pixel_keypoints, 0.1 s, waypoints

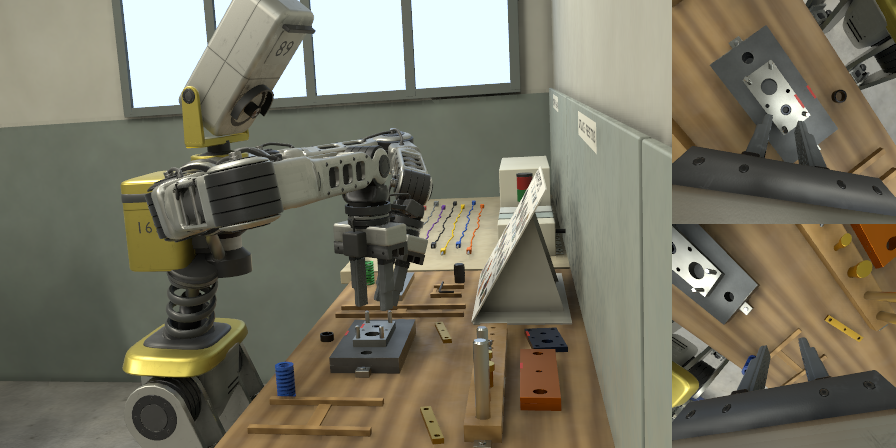R 58 118 1307, 7 98 16, 72 6 -69, 41. L 93 135 1558, -24 97 -1, -48 -11 87, 32. Base. Camera 485, -7 -98 -16

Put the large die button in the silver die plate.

R523506546515610545537619541 L576508512562601508586605518 B500500500
